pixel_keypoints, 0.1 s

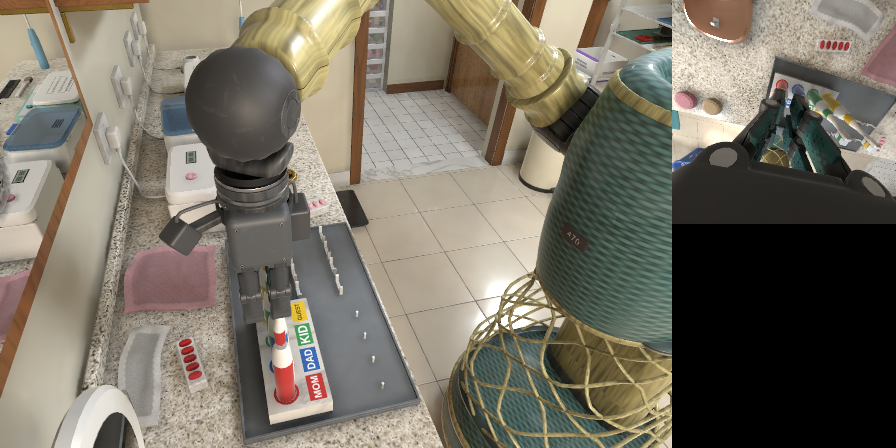R -78 84 506, -3 76 64, -24 -63 74, 10. Camera 1428, 1 -77 -63

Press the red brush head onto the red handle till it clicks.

R420493509431627515429606501
